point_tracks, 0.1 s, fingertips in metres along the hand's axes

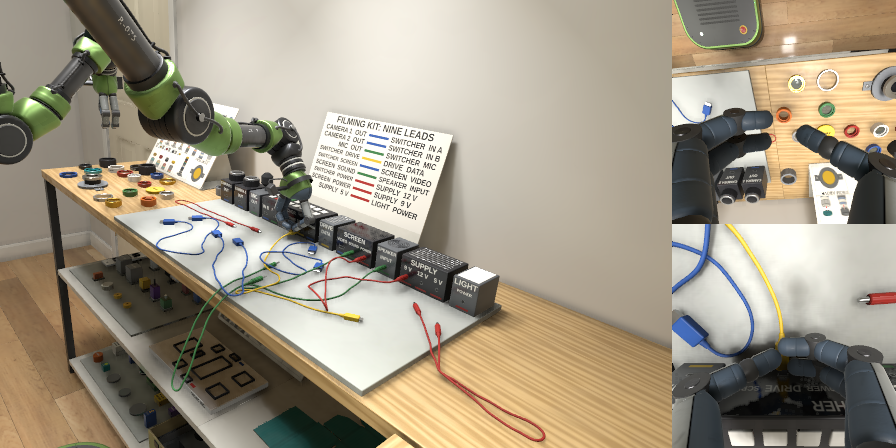R -110 17 1194, -10 95 29, -76 -27 59, 1, tips 0 -11 128, 12 4 128, -12 10 130. L -607 -257 1269, -8 94 32, -55 -31 77, 20, tips 0 19 130, 12 -18 131, -12 -18 131. Base. Camera 447, 7 -94 -33
0: (295.0, 183.3, 1.159)
1: (294.1, 231.0, 1.188)
2: (288.3, 228.8, 1.201)
3 thumb: (0.000, -0.011, 0.128)
4 index: (0.012, 0.004, 0.128)
5 middle: (-0.012, 0.010, 0.130)
10: (103.6, 79.9, 1.231)
11: (105.9, 125.6, 1.285)
12: (108.6, 127.9, 1.254)
13 thumb: (0.000, 0.019, 0.130)
14 index: (0.012, -0.018, 0.131)
15 middle: (-0.012, -0.018, 0.131)
base: (0.000, 0.000, 0.000)

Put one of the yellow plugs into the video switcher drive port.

0: (295.8, 183.0, 1.161)
1: (294.9, 230.7, 1.190)
2: (289.3, 228.5, 1.202)
3 thumb: (0.000, -0.006, 0.125)
5 middle: (-0.012, 0.003, 0.127)
10: (103.7, 79.9, 1.231)
11: (105.9, 125.6, 1.285)
12: (108.7, 127.9, 1.254)
13 thumb: (0.000, 0.020, 0.129)
14 index: (0.012, -0.018, 0.130)
15 middle: (-0.012, -0.018, 0.130)
